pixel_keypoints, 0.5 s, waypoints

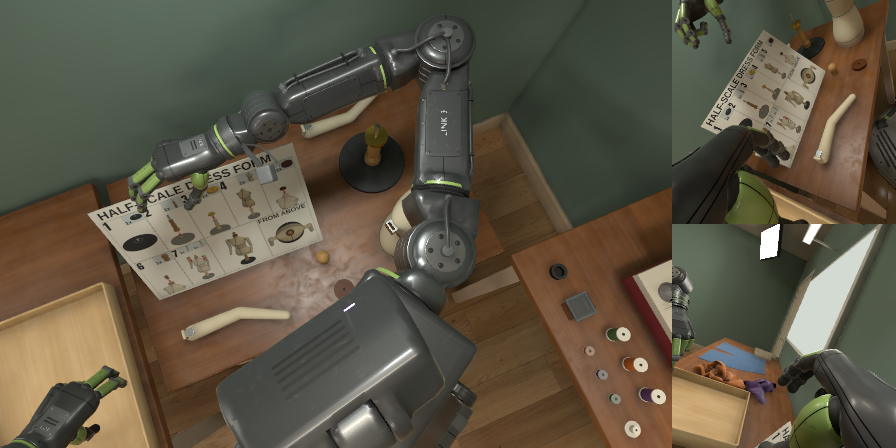R -283 -35 762, -49 62 61, -79 -1 -62, 62, tips 15 8 125, 24 85 125, 6 85 125, -10 40 66, -21 39 59. L -397 312 785, 1 25 97, -37 90 -23, 66, tips 15 -6 125, 24 -88 126, 6 -87 125, -10 -40 66, -22 -39 60. Base. Camera 1109, -1 -26 -97

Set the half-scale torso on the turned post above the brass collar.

R347488405385505450348554486t500501500i500500500m500500500r500500500l500500500 L229785500259804501281735499t500500500i501500500m500500500r500500500l500500500 B500500500
